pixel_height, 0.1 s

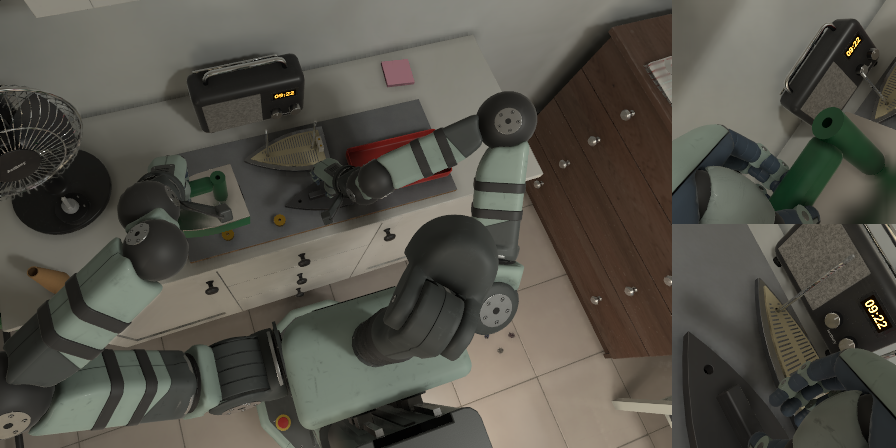R 66 953 416, 1 100 0, -58 1 81, 25, tips 13 24 103, 18 59 104, 3 62 105, -11 63 102. L -181 712 293, 0 100 0, 19 0 -98, 18, tips 14 -25 104, 15 -56 105, 4 -54 105, -11 -52 102. Base. Camera 1016, 9 94 32, 100 -10 0

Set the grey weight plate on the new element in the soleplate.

R323190042500499500495t500499500i500500500m500499500 L184191305500500500485t501468484i502521492m500509497r500502499 B500500500
